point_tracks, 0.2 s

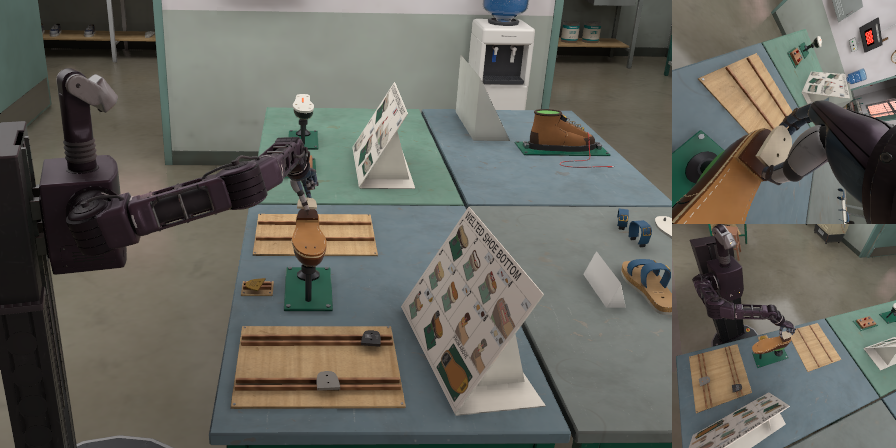R -76 -57 1983, 29 87 41, -4 -41 91, 55, tips 13 5 104, 20 72 106, 5 72 106, -8 34 48, -18 34 44. Base. Camera 970, 2 -91 -41
0: (290.7, 158.8, 1.935)
1: (305.3, 206.7, 1.949)
2: (305.2, 195.4, 2.017)
3: (0.013, 0.005, 0.104)
4: (0.020, 0.072, 0.106)
5: (0.005, 0.072, 0.106)
6: (-0.008, 0.034, 0.048)
7: (-0.018, 0.034, 0.044)
base: (0.000, 0.000, 0.000)

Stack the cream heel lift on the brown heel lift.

0: (290.9, 159.1, 1.935)
1: (305.8, 205.8, 1.956)
2: (305.6, 196.7, 2.011)
3: (0.013, 0.014, 0.104)
4: (0.019, 0.067, 0.106)
5: (0.005, 0.067, 0.105)
6: (-0.008, 0.035, 0.048)
